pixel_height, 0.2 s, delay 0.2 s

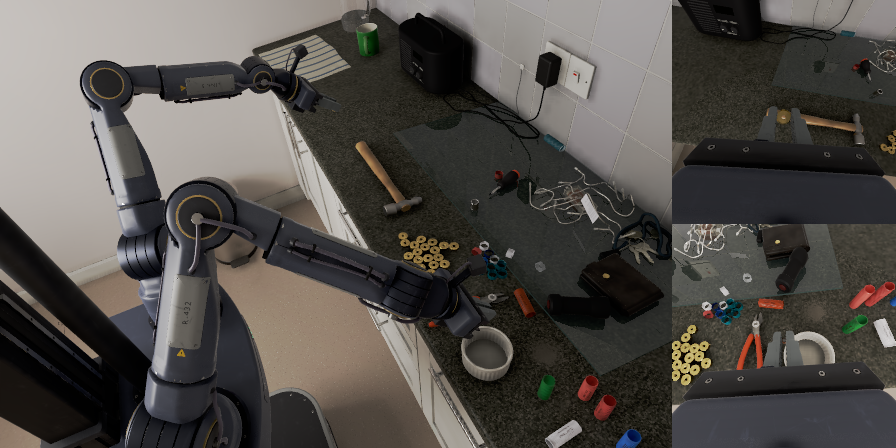R 147 744 454, 63 74 23, 34 1 -94, 6. L -115 637 1036, 67 67 32, 44 0 -90, 19. Camera 844, -12 72 69, 99 17 0

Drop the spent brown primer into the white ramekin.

R490336081498503504495 L332103207500500500481
